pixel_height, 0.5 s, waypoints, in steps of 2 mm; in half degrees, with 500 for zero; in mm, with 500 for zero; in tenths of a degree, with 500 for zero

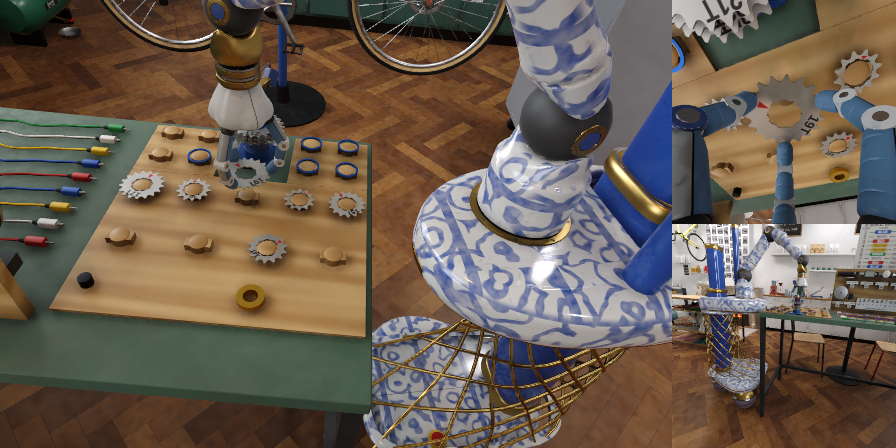R -110 463 581, 0 100 -1, 61 0 -79, 62, tips 0 -36 147, 34 21 147, -35 21 146. Base. Camera 1401, 5 71 70, 100 -8 0

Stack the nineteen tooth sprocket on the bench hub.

R249105500500572499485t500509497i488493497m510494498 B500500500
